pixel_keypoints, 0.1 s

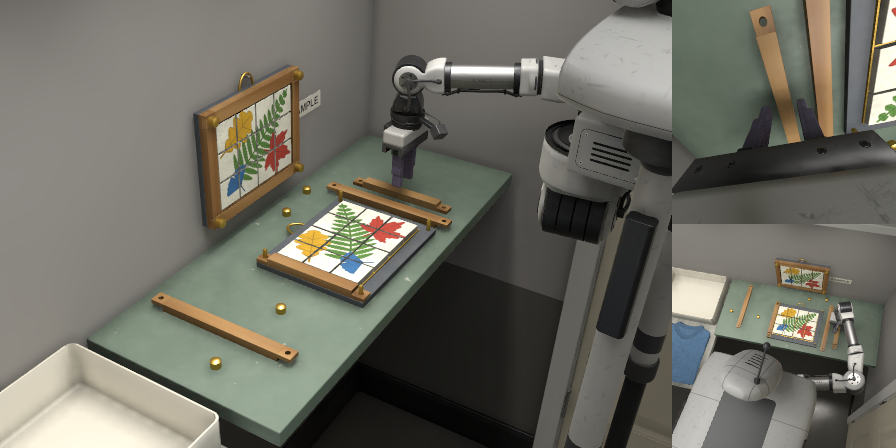R 140 -99 1641, -2 86 52, -55 42 -72, 36. Base. Camera 827, 2 -85 -53

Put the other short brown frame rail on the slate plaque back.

R569351501572422501559437501 B500500500
